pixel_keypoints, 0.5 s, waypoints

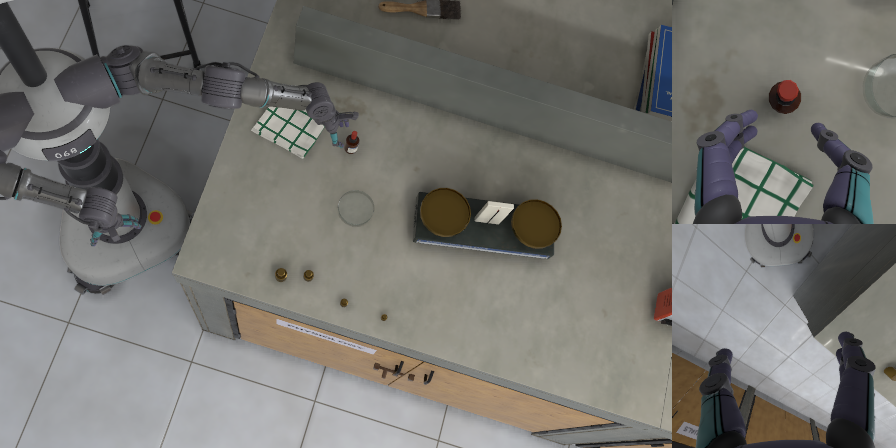R -470 19 1627, -9 30 95, 88 -43 22, 83, tips 0 -50 96, 8 49 97, -8 49 97. L 15 -218 1855, 34 33 88, -13 94 -31, 44, tips 0 28 96, 8 -27 97, -8 -27 97. Camera 2622, 9 -30 -95

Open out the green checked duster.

L457305479461363482481331478t500500500i500500500m500500500
